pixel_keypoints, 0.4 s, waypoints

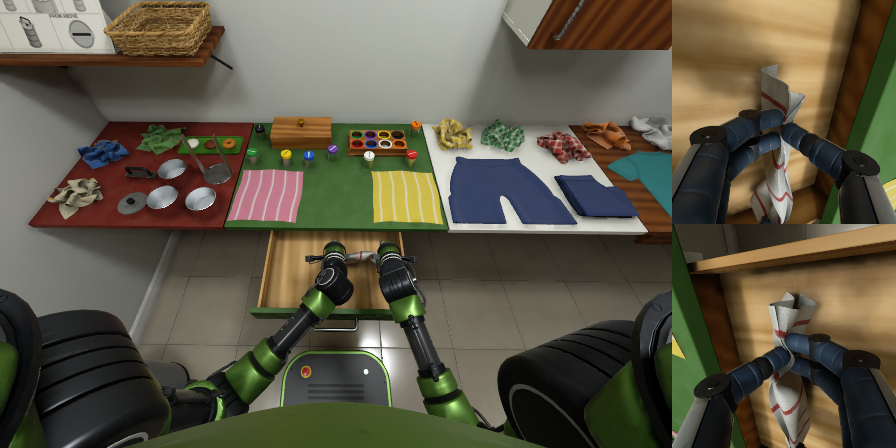R 153 111 851, 0 13 99, -1 99 -13, 0, tips 0 -3 141, 12 10 144, -12 11 145. L -4 109 849, 0 13 99, 0 -99 13, 0, tips 0 6 141, 12 -10 145, -12 -9 144. Base. Head 0 57. Camera 1565, 0 -54 -84

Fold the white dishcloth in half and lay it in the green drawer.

R551561506544554505544563505t500515491i500488495m500487494 L498561506498553505498562506t500486492i500516493m500513494
